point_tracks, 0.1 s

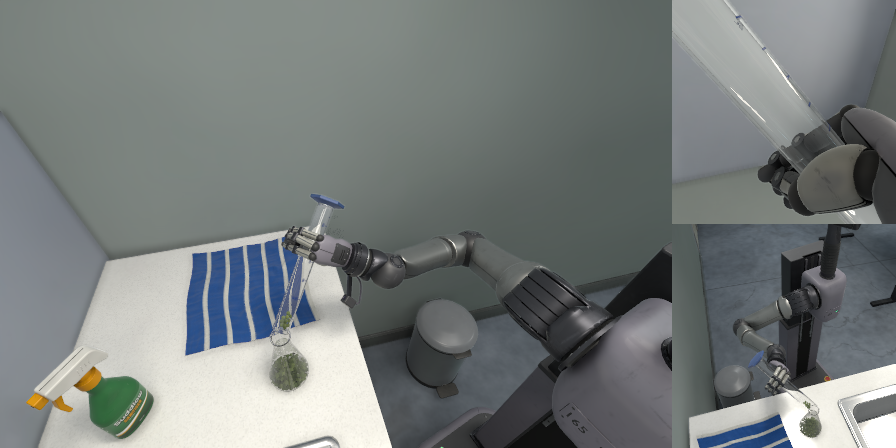R -89 35 605, -90 -28 33, -28 -20 -94, 0, tips 11 44 100, 18 40 104, 2 41 103, -10 39 102. Camera 687, -1 -73 -68
0: (346.1, 262.5, 0.566)
1: (289.4, 242.6, 0.614)
2: (285.0, 241.0, 0.596)
3: (0.011, 0.044, 0.100)
4: (0.018, 0.040, 0.104)
5: (0.002, 0.041, 0.103)
6: (-0.010, 0.039, 0.102)

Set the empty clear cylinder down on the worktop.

0: (345.4, 262.8, 0.560)
1: (288.3, 242.5, 0.609)
2: (283.6, 241.2, 0.590)
3: (0.018, 0.066, 0.085)
4: (0.015, 0.022, 0.095)
5: (0.004, 0.035, 0.099)
6: (-0.010, 0.038, 0.102)
